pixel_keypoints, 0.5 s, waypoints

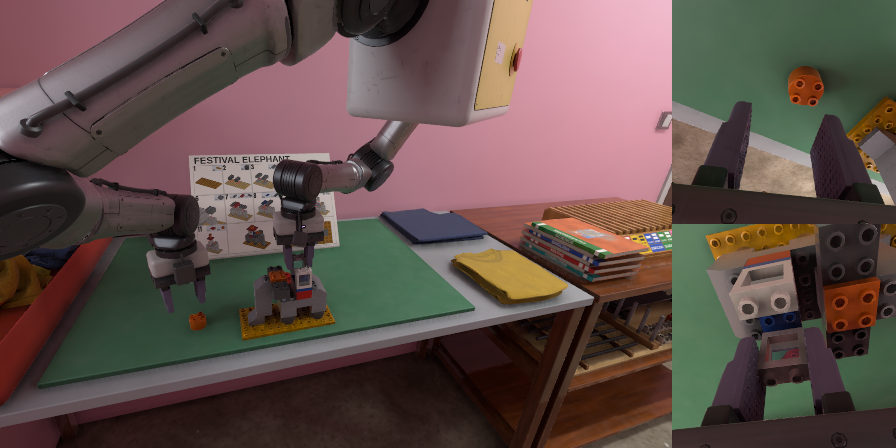R -80 75 717, -4 92 38, -95 8 -30, 31. L -293 143 655, -4 92 38, 81 -20 55, 46. Base. Camera 486, 4 -92 -38

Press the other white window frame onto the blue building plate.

R462479505466556498457558511 L340525500 B500500500
